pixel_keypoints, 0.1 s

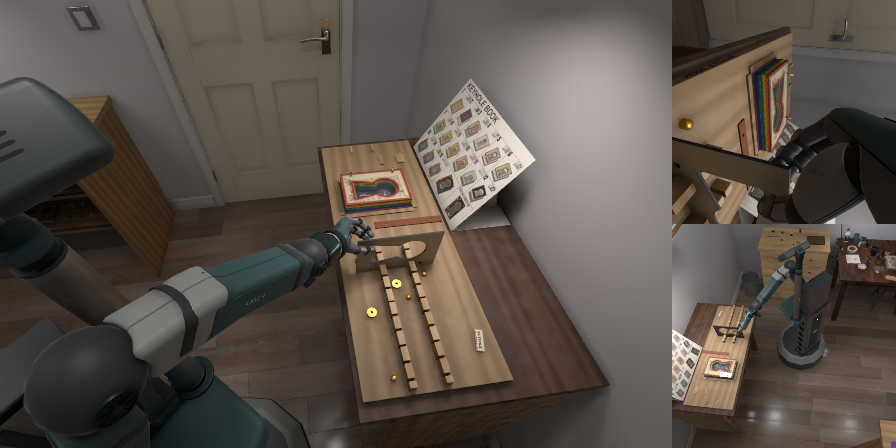R 80 45 811, 77 30 57, -14 -78 60, 22, tips 15 29 124, 24 65 125, 6 65 125. Base. Camera 811, -2 -63 -77

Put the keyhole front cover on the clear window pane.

R494505500533534504530518496t500505500i500494500m500495500
